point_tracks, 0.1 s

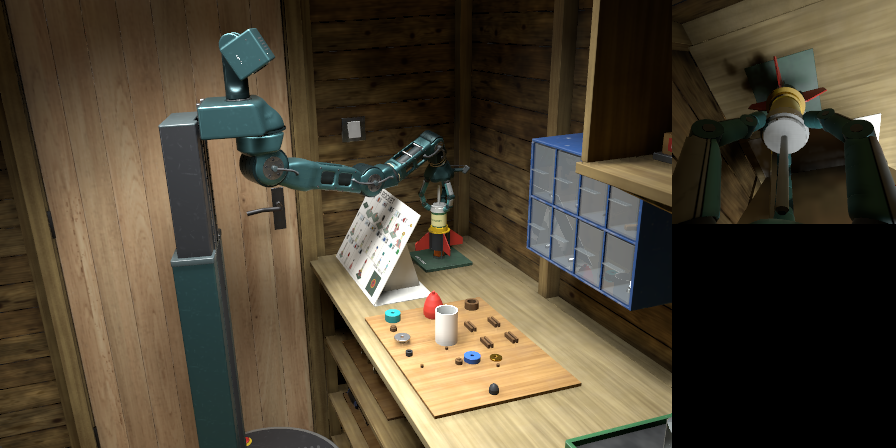R 346 -61 2072, 7 94 35, -49 33 -81, 50, tips 0 -32 151, 29 17 151, -30 17 152. Base. Camera 1627, -5 -95 -32
0: (437.9, 170.2, 2.031)
1: (441.8, 201.6, 2.100)
2: (434.5, 208.0, 2.044)
3: (0.000, -0.032, 0.151)
4: (0.029, 0.017, 0.151)
5: (-0.030, 0.017, 0.152)
base: (0.000, 0.000, 0.000)

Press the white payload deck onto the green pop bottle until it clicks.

0: (437.9, 170.4, 2.031)
1: (441.9, 201.7, 2.101)
2: (434.3, 208.2, 2.043)
3: (0.000, -0.034, 0.151)
4: (0.030, 0.017, 0.151)
5: (-0.031, 0.017, 0.151)
base: (0.000, 0.000, -0.001)
